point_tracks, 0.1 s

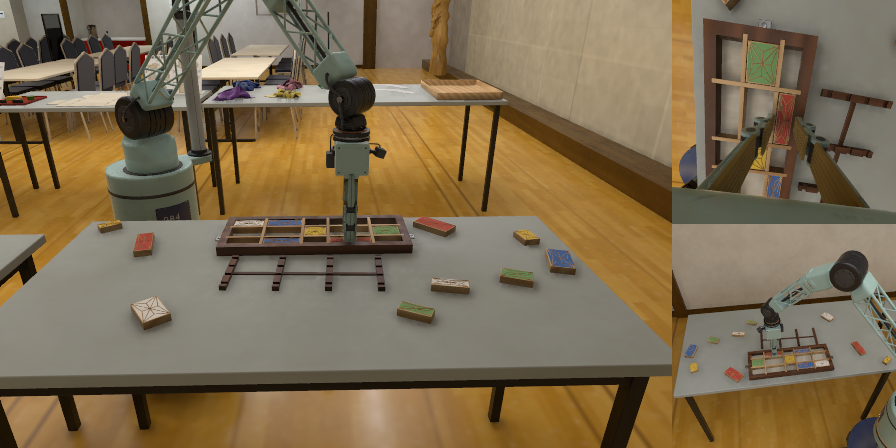R 35 12 1269, -1 91 41, 2 41 -91, 40. Base. Camera 585, 0 -91 -41
0: (349.4, 184.2, 1.220)
1: (348.0, 222.9, 1.297)
2: (349.1, 232.5, 1.242)
base: (0.000, 0.000, 0.000)

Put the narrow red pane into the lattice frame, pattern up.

0: (343.6, 182.3, 1.220)
1: (343.1, 224.3, 1.278)
2: (343.4, 227.5, 1.259)
